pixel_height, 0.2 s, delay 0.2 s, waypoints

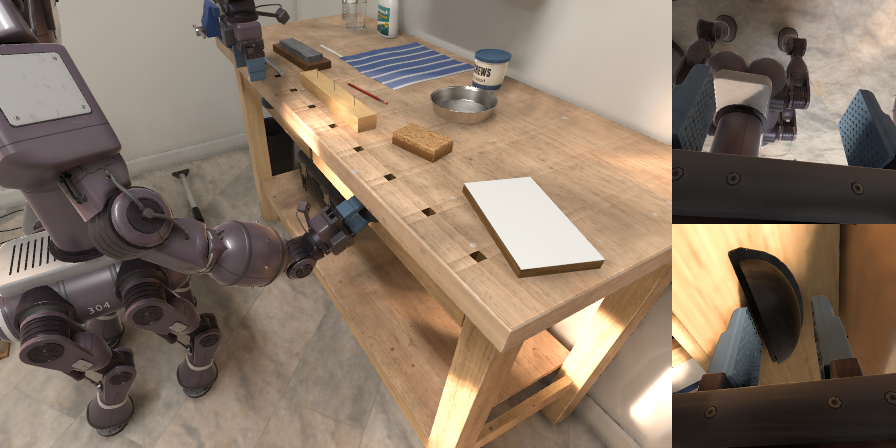R 40 546 689, 81 -43 41, -38 -90 -20, 40. L -207 326 951, 0 100 0, 45 0 -89, 94. Camera 587, -1 65 76, 100 2 0

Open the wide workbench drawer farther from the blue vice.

R361208042500500501460 L249067261500500500500
